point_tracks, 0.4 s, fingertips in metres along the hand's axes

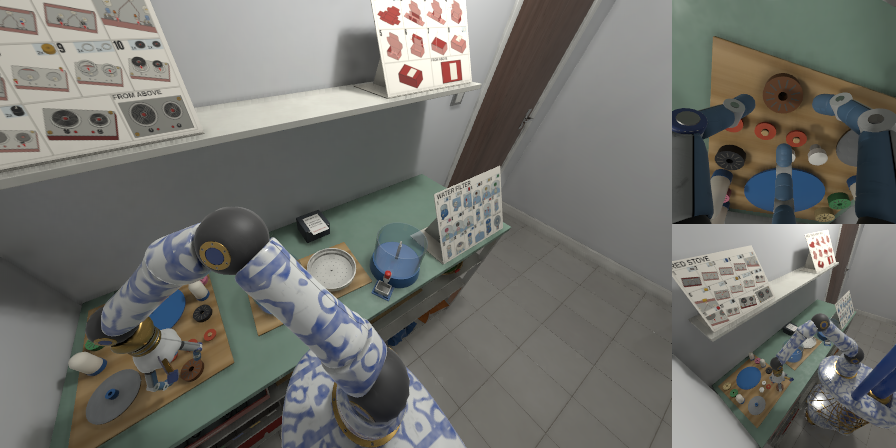R -412 365 590, 0 72 69, -93 25 -26, 63, tips 0 -39 147, 34 20 147, -34 20 147. Base. Camera 1622, 0 -73 -69
0: (153.2, 346.0, 0.507)
1: (195.9, 355.3, 0.601)
2: (160.8, 368.2, 0.579)
3 thumb: (0.000, -0.039, 0.147)
4 index: (0.034, 0.020, 0.147)
5 middle: (-0.034, 0.020, 0.147)
base: (0.000, 0.000, 0.000)

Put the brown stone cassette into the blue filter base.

0: (164.2, 352.0, 0.539)
1: (203.0, 359.9, 0.633)
2: (169.9, 372.3, 0.611)
3 thumb: (0.000, -0.038, 0.147)
4 index: (0.033, 0.019, 0.147)
